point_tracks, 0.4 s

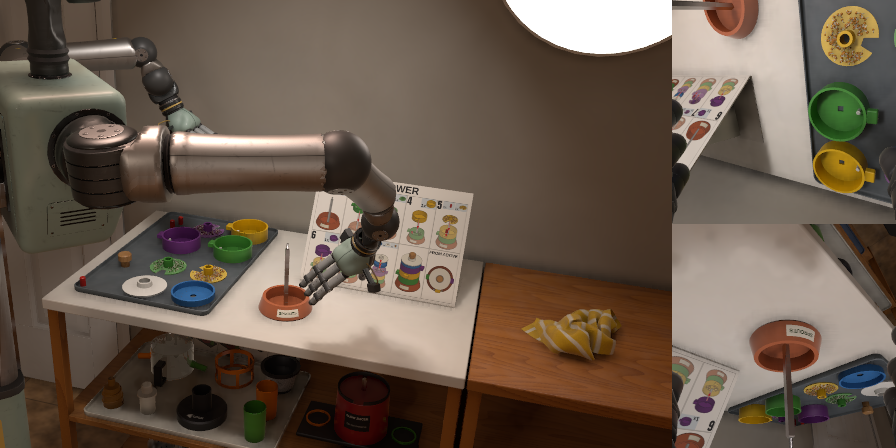R 2 131 1645, -37 58 73, -80 19 -56, 126, tips 0 -75 145, 23 74 147, 0 74 147, -23 74 147. L -349 -159 1923, 43 87 24, -79 24 56, 124, tips 0 72 145, 23 -70 147, 0 -70 147, -23 -70 147. Base. Camera 937, 6 -92 -39
0: (357.1, 252.1, 1.558)
1: (361.7, 274.2, 1.686)
2: (308.8, 289.9, 1.604)
3: (0.000, -0.075, 0.145)
4: (0.023, 0.074, 0.147)
5: (0.000, 0.074, 0.147)
6: (-0.023, 0.074, 0.147)
10: (178.3, 120.1, 1.895)
11: (181.8, 169.7, 1.964)
12: (220.3, 153.6, 1.883)
13: (0.000, 0.072, 0.145)
14: (0.023, -0.070, 0.147)
15: (0.000, -0.070, 0.147)
16: (-0.023, -0.070, 0.147)
base: (0.000, 0.000, 0.000)

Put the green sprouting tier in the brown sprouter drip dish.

0: (357.3, 252.2, 1.558)
1: (362.0, 274.3, 1.686)
2: (309.1, 290.0, 1.604)
10: (190.5, 143.6, 1.935)
11: (196.9, 184.7, 2.029)
12: (222.0, 184.8, 1.919)
13: (0.000, 0.073, 0.145)
14: (0.023, -0.070, 0.146)
15: (0.000, -0.070, 0.146)
16: (-0.023, -0.070, 0.146)
